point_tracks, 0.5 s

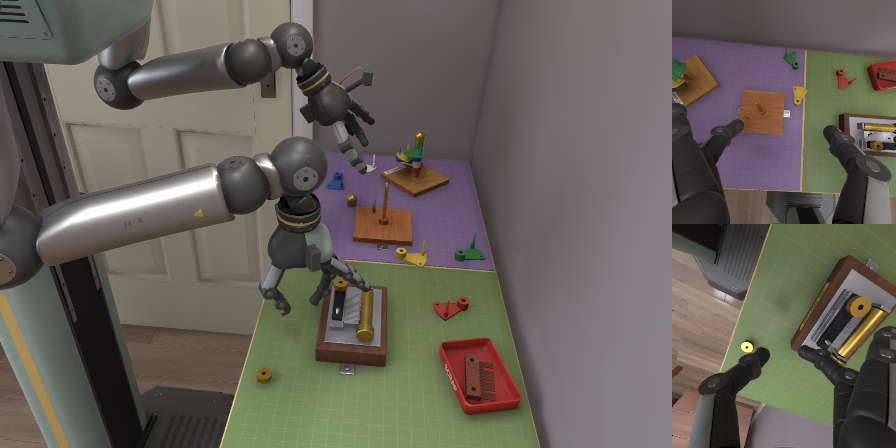R -55 118 825, -3 83 56, 90 -23 38, 32, tips 0 -26 145, 23 100 131, 0 24 146, -23 102 129. L 49 -138 1021, 54 73 42, -9 55 -83, 93, tips 0 56 145, 23 -102 129, 0 -55 146, -23 -102 129. Base. Camera 666, 3 -83 -56
0: (298.4, 236.3, 0.757)
1: (283.5, 304.5, 0.815)
2: (314.8, 295.0, 0.834)
3: (0.000, -0.026, 0.145)
4: (0.023, 0.100, 0.131)
5: (0.000, 0.024, 0.146)
6: (-0.023, 0.102, 0.129)
10: (326.0, 98.8, 0.970)
11: (359.0, 164.2, 0.974)
12: (361.8, 138.4, 1.068)
13: (0.000, 0.056, 0.145)
14: (0.023, -0.102, 0.129)
15: (0.000, -0.055, 0.146)
16: (-0.023, -0.102, 0.129)
base: (0.000, 0.000, 0.000)

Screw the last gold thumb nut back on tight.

0: (283.2, 251.8, 0.742)
1: (281.7, 327.2, 0.788)
2: (288.6, 303.3, 0.831)
4: (0.023, 0.104, 0.128)
6: (-0.023, 0.102, 0.130)
10: (326.1, 98.9, 0.971)
11: (359.1, 164.2, 0.974)
12: (361.9, 138.4, 1.068)
13: (0.000, 0.057, 0.145)
14: (0.023, -0.102, 0.130)
16: (-0.023, -0.102, 0.130)
